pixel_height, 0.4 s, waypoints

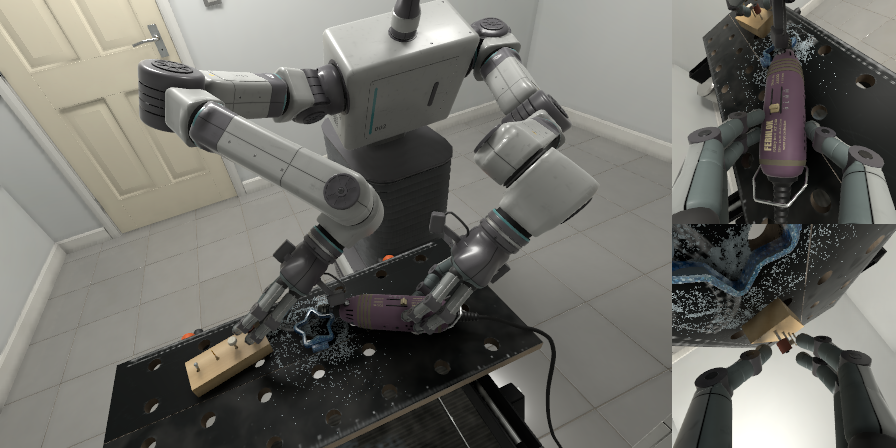R -199 416 297, -76 46 -45, 20 -49 -85, 26, tips 0 -22 146, 12 21 147, -12 21 147. L 52 431 307, -72 68 -16, 18 40 90, 42, tips 0 30 145, 12 -28 146, -12 -30 146. Camera 466, -10 63 77, 99 16 0

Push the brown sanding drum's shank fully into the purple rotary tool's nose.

R249323049500500502501t500500500i500501500m500500500 L415306035500500500485t500477492i500516496m500519495
